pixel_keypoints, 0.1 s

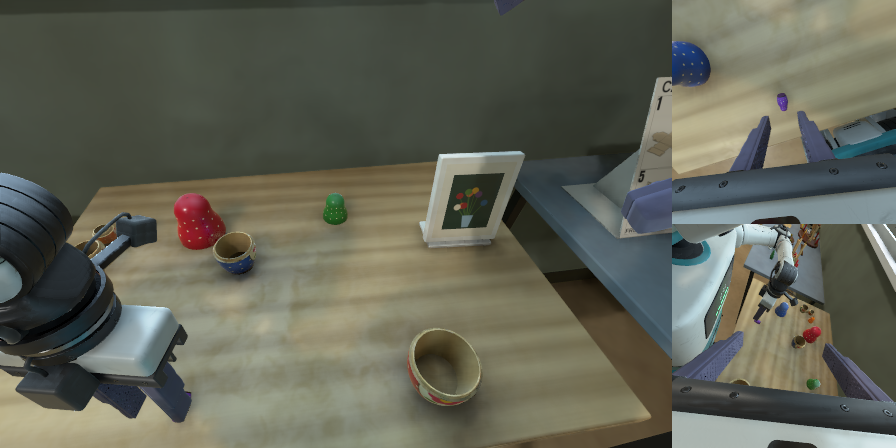R 107 -70 130, -78 36 52, -13 -90 42, 128. L -204 206 336, -1 77 64, 100 5 -4, 44. Base. Head -11 45. Camera 452, 0 -71 -71

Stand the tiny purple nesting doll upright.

R960049497 L277702533351779522298774520 B500500500
